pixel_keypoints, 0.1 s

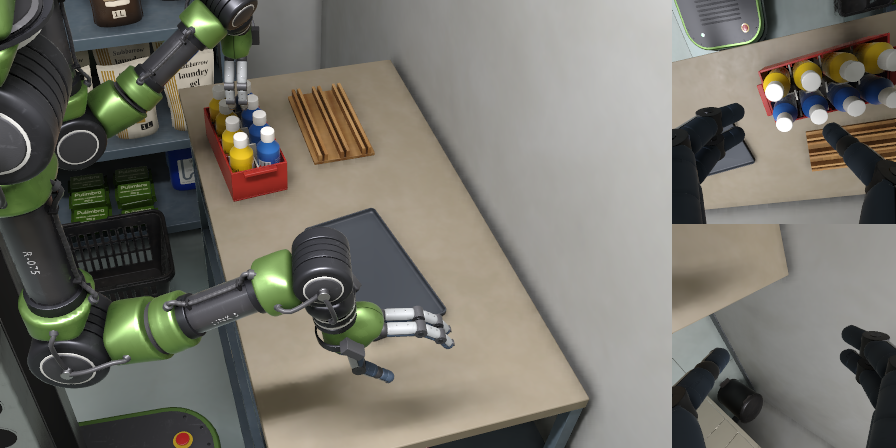R 108 184 1109, 76 41 50, 64 -57 -51, 100, tips 0 -59 146, 12 58 147, -12 58 147. L -184 -259 1521, -3 73 69, 1 -69 73, 69, tips 0 44 145, 12 -43 146, -12 -43 147. Base. Camera 1153, 3 -70 -71

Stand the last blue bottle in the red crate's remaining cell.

done
